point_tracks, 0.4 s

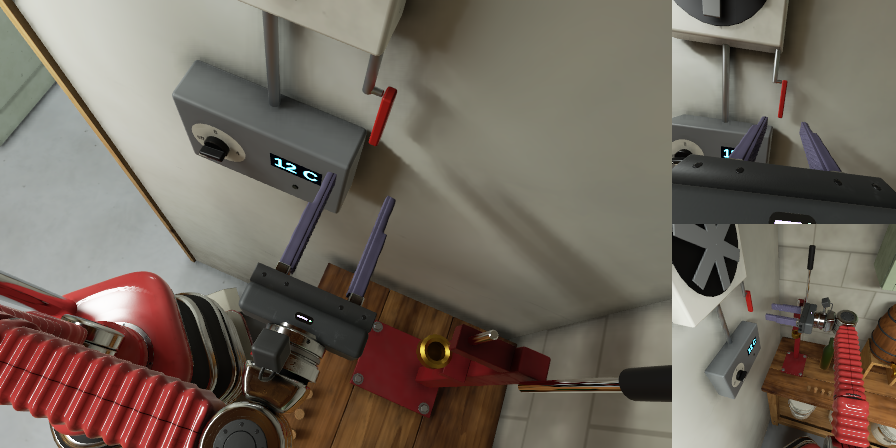R 24 -30 500, 38 -85 36, 92 39 -4, 60. Camera 1961, 10 -36 -93
0: (314.4, 292.7, 0.457)
1: (323.6, 183.2, 0.502)
2: (388.6, 210.4, 0.499)

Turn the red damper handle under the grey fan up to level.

0: (335.3, 225.7, 0.488)
1: (355.1, 134.0, 0.533)
2: (390.3, 148.6, 0.531)
